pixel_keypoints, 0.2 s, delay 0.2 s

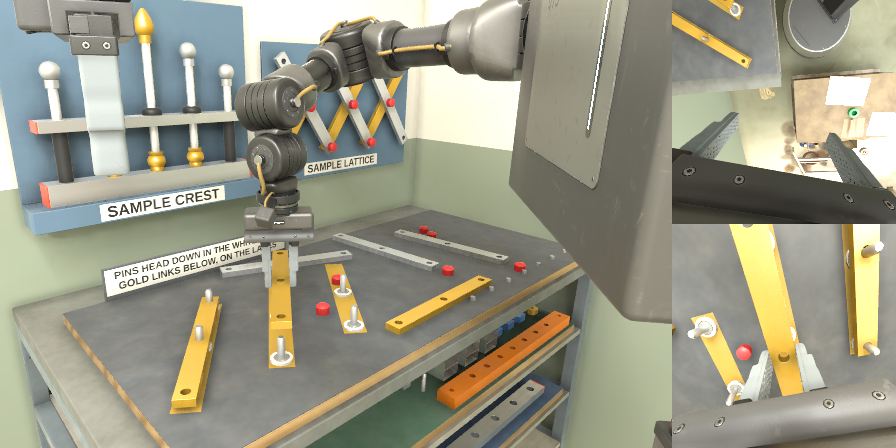R -93 92 839, -1 96 29, -99 3 -11, 30. L -170 -60 372, -1 95 30, 41 28 -87, 110. Camera 433, 1 -95 -30

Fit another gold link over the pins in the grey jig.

R441488500449589498436590502 L254127501
